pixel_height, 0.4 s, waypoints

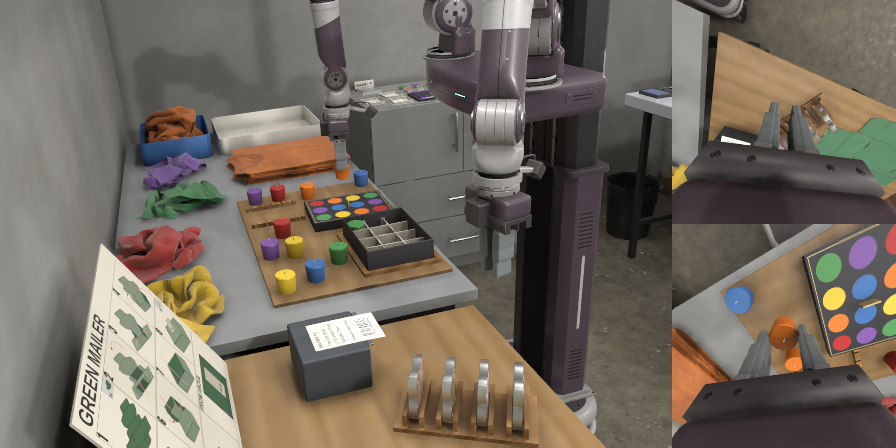R -29 534 1608, 0 100 0, 1 0 -100, 39. L 208 476 879, 1 100 -1, 45 -1 -89, 16. Base. Camera 634, -3 40 91, 100 8 0

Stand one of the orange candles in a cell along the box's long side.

R364172116500486500490 L495264159 B500500500
